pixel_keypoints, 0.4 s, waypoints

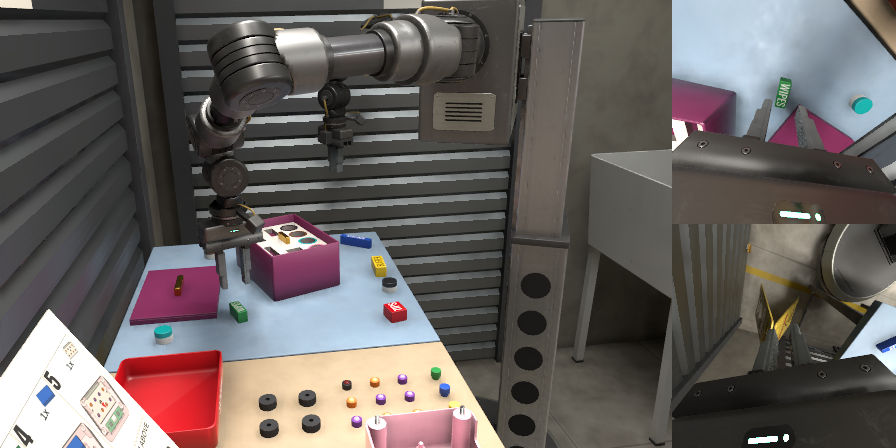R 0 -167 1741, 2 94 33, 63 25 -74, 19. L -194 106 1125, 2 94 33, -87 18 -46, 33. Base. Camera 553, -2 -94 -33

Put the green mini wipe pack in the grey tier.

R498355500495413500503416500 L396536518388626518415615517 B500500500
